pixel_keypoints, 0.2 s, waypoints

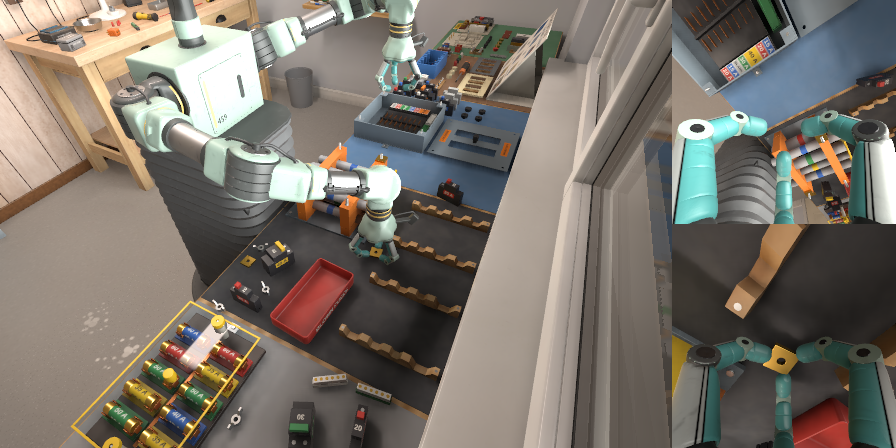R 104 81 955, 3 71 70, -34 67 -66, 31, tips 0 -23 132, 21 11 132, -21 11 132. L 180 -407 1088, 4 71 70, 88 31 -36, 42, tips 0 29 132, 25 -14 133, -25 -15 132. Base. Camera 1492, -4 -71 -70

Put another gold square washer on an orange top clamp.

R541467453540513453536527462t500513492i479489484m521489484 L562234500569299498548294502t500499500i500500500m501500500 B500500500
